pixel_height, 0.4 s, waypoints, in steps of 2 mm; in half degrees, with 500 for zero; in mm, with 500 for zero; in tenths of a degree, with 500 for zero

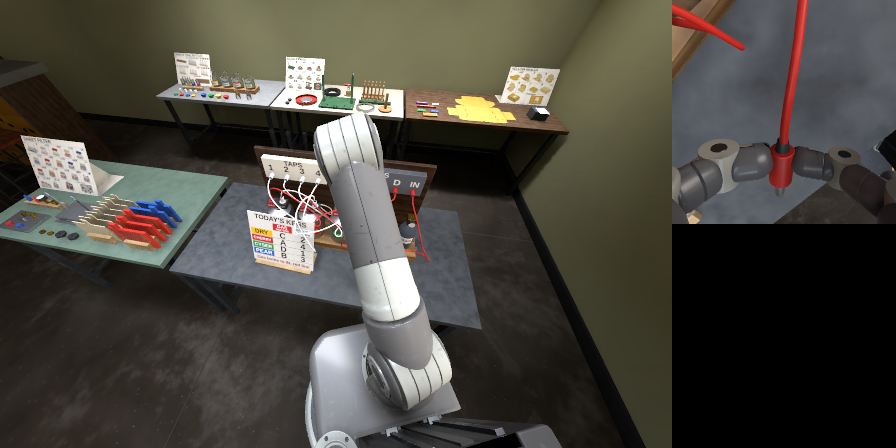R 121 847 477, 0 100 2, 51 1 -86, 11, tips 0 -20 157, 30 95 176, 0 14 159, -30 95 176. Base. Camera 1729, 0 77 64, 100 0 0

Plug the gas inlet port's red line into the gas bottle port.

R386240494532503456489t500513493i500501499m500480489r500500500 B500500500
